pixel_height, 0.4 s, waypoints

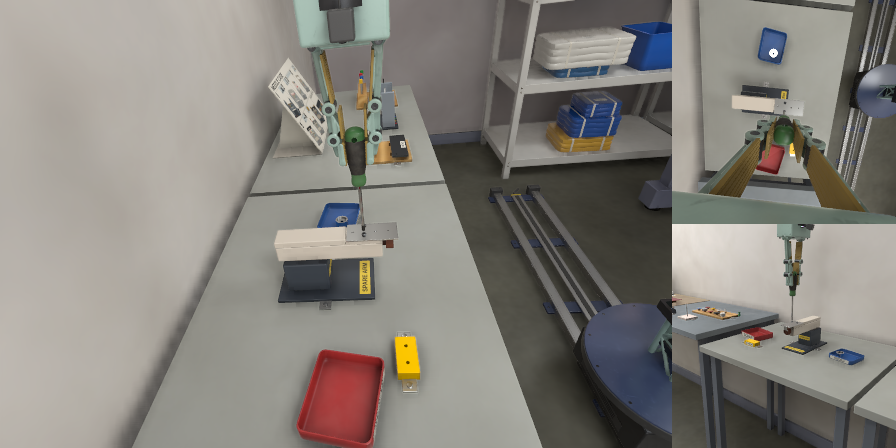R 4 257 564, 0 100 0, 100 0 -10, 30. Camera 570, -7 58 81, 99 11 0

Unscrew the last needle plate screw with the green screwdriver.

R355151307500449501491
